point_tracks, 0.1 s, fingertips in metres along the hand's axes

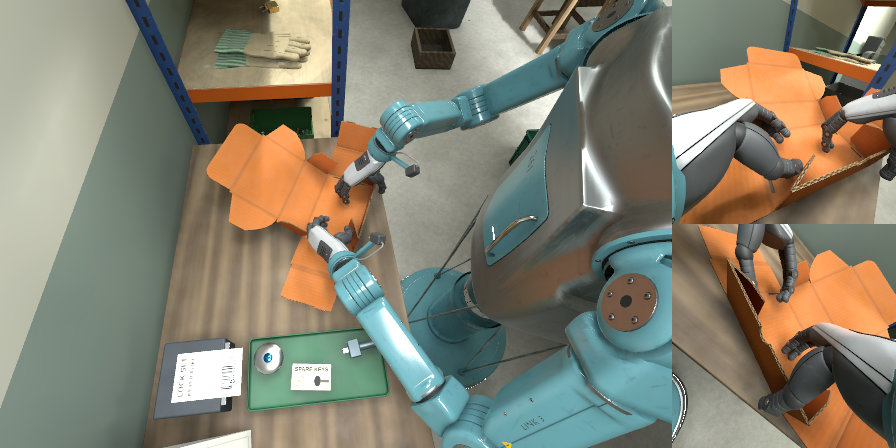R 71 -76 800, 20 46 87, -97 23 10, 75, tips 15 1 124, 21 93 125, 4 91 125. L 0 4 734, 27 -33 90, 93 33 -16, 39, tips 15 -20 124, 21 -74 125, 4 -75 126. Base. Camera 684, 2 -49 -87
0: (356.3, 164.4, 0.696)
1: (381.0, 189.0, 0.795)
2: (344.7, 197.9, 0.805)
3 thumb: (0.015, 0.001, 0.124)
4 index: (0.021, 0.093, 0.125)
5 middle: (0.004, 0.091, 0.125)
10: (318.7, 244.9, 0.625)
11: (346.7, 228.9, 0.729)
12: (323.2, 220.6, 0.738)
13 thumb: (0.015, -0.020, 0.124)
14 index: (0.021, -0.074, 0.125)
15 middle: (0.004, -0.075, 0.126)
base: (0.000, 0.000, 0.000)

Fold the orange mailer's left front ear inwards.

0: (355.8, 167.4, 0.706)
1: (381.6, 190.3, 0.803)
2: (346.9, 199.5, 0.816)
3 thumb: (0.015, 0.002, 0.124)
4 index: (0.020, 0.087, 0.127)
5 middle: (0.004, 0.092, 0.125)
10: (317.5, 246.6, 0.589)
11: (343.7, 227.0, 0.695)
12: (317.1, 220.5, 0.702)
13 thumb: (0.016, -0.018, 0.124)
15 middle: (0.004, -0.074, 0.125)
